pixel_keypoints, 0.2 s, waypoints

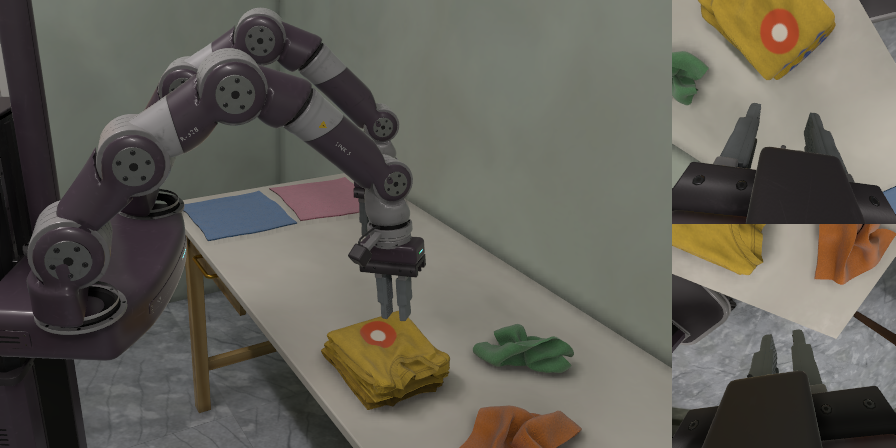R 97 140 1144, 9 93 34, 90 6 -42, 20. L 90 14 1423, 3 92 38, -91 -14 40, 50. Base. Camera 1648, 3 -91 -42

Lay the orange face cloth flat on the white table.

R554526498547625499570629499 L543425498527505499559512499 B512439550
